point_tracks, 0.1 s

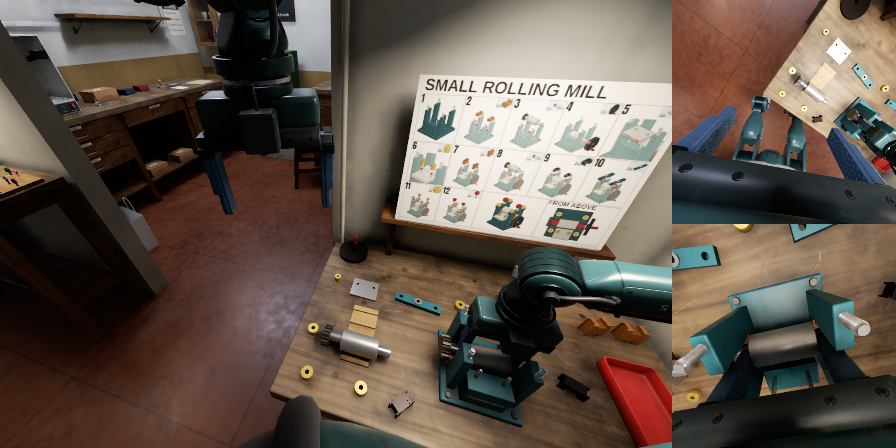R 278 233 457, 0 79 61, 96 18 -23, 76. L -73 -31 317, 0 79 62, 99 -8 9, 110. Base. Camera 547, 0 -79 -61
0: (516.8, 313.7, 0.383)
1: (459.5, 343.6, 0.468)
2: (517.2, 359.0, 0.446)
10: (258.9, 93.1, 0.243)
11: (328.3, 194.8, 0.323)
12: (223.9, 201.9, 0.311)
base: (0.000, 0.000, 0.000)

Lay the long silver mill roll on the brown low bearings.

0: (516.6, 314.6, 0.384)
1: (462.0, 344.9, 0.468)
2: (513.6, 358.7, 0.448)
10: (258.2, 93.0, 0.242)
11: (328.0, 194.9, 0.322)
12: (223.3, 202.0, 0.310)
